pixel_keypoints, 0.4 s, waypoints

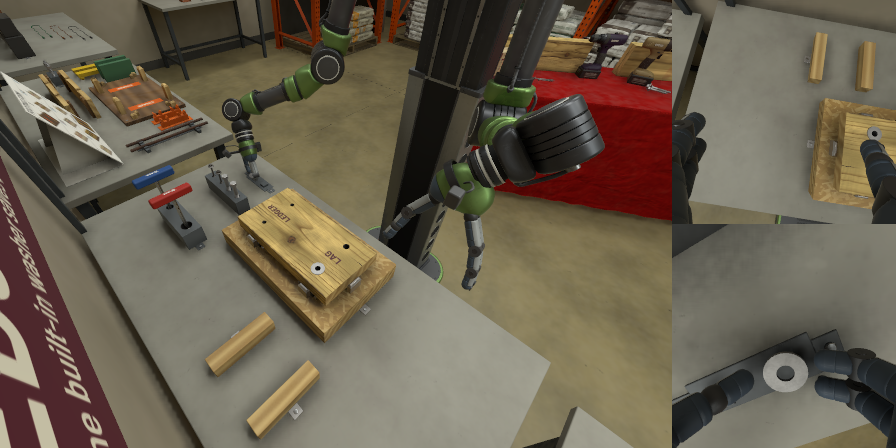R -310 -181 1138, -2 68 73, -42 -67 61, 44, tips 0 -31 129, 12 30 131, -12 30 131. L 152 48 495, -32 86 40, -77 -48 43, 126, tips 0 75 145, 12 -73 147, -12 -74 147. Base. Camera 1525, 2 -68 -73

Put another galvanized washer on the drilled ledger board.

R411386500419432504416421496t500508500i500492500m500492500 L626443500t500500500i500500499m500500500 B500500500
